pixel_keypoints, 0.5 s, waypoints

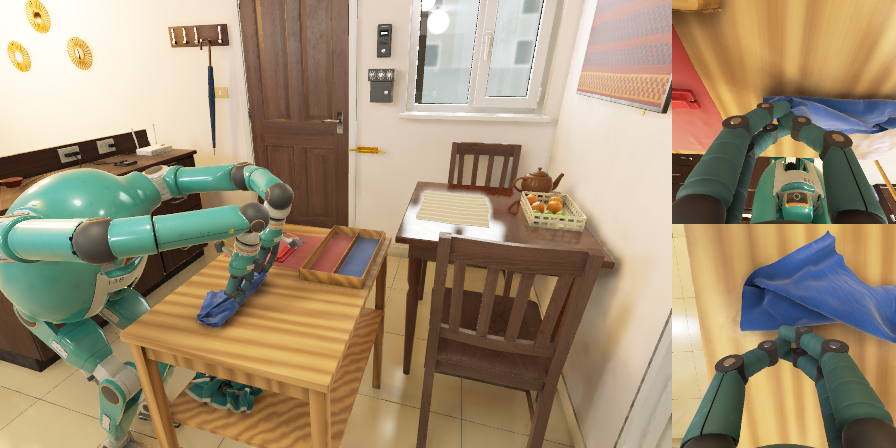R -255 182 932, -30 83 46, 32 -37 87, 0, tips 0 -1 140, 12 2 145, -12 -3 143. L -212 124 1065, -28 84 46, -31 38 -87, 0, tips 0 4 144, 12 -1 146, -12 5 143. Base. Camera 1356, -1 -92 -39

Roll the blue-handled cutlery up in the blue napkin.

R415568511404625510407618510t500494502i500506503m500511504 L440527507429579504433573511t500478486i500519489m500510494 B500500500
